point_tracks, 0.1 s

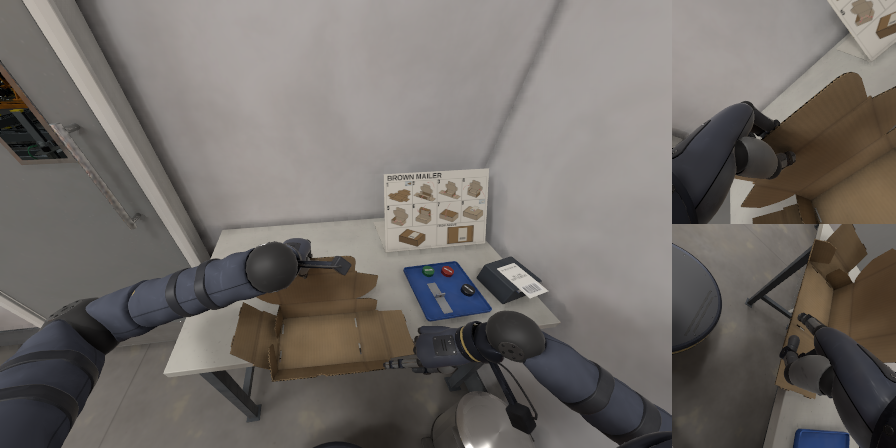R 215 318 509, 19 64 74, -98 6 20, 0, tips 31 83 87, 27 144 97, 6 40 64, -10 38 59, -22 38 54. L -76 116 543, 1 67 74, -1 74 -67, 0, tips 16 -41 124, 23 -54 126, 5 -53 124, -13 -51 121, -28 -51 109. Base. Camera 1432, 0 -77 -64
0: (436.9, 351.5, 0.420)
1: (434.1, 363.2, 0.507)
2: (424.7, 362.6, 0.511)
3: (0.031, 0.083, 0.087)
4: (0.027, 0.144, 0.097)
5: (0.006, 0.040, 0.064)
6: (-0.010, 0.038, 0.059)
7: (-0.022, 0.038, 0.054)
10: (297.3, 240.4, 0.454)
11: (303.3, 274.4, 0.537)
12: (304.2, 267.1, 0.550)
13: (0.016, -0.041, 0.124)
14: (0.023, -0.054, 0.126)
15: (0.005, -0.053, 0.124)
16: (-0.013, -0.051, 0.121)
17: (-0.028, -0.051, 0.109)
base: (0.000, 0.000, 0.000)

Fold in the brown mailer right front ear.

0: (444.5, 369.2, 0.431)
1: (438.1, 377.8, 0.519)
2: (428.9, 376.5, 0.523)
7: (-0.021, 0.037, 0.054)
10: (297.8, 242.2, 0.459)
11: (303.5, 275.9, 0.541)
12: (304.3, 268.7, 0.554)
13: (0.017, -0.071, 0.110)
14: (0.019, -0.035, 0.116)
15: (0.005, -0.048, 0.122)
16: (-0.012, -0.046, 0.119)
17: (-0.027, -0.049, 0.108)
